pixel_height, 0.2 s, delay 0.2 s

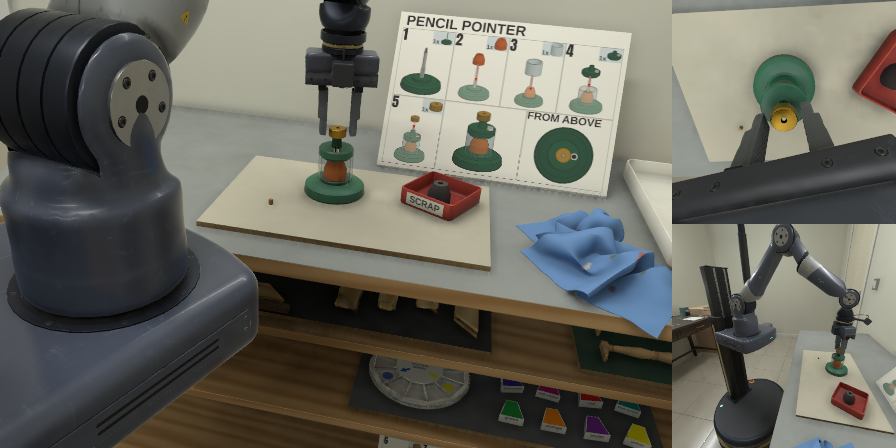R 21 326 938, 0 100 0, 100 0 4, 37. Base. Camera 451, 3 47 88, 100 -5 0

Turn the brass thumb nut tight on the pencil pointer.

R337126125500398501500 B500500500
